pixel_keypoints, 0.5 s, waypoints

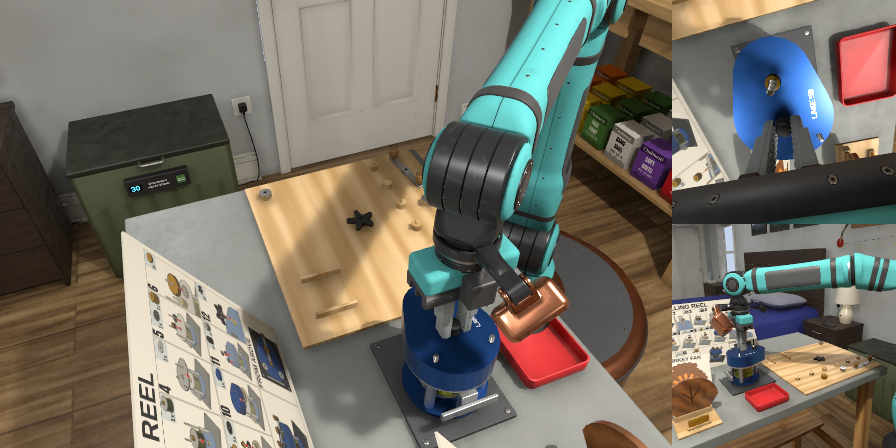R 144 121 630, 5 76 65, 94 -26 22, 17. Camera 1510, -4 -75 -66

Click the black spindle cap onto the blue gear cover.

R625551515604660514625649511
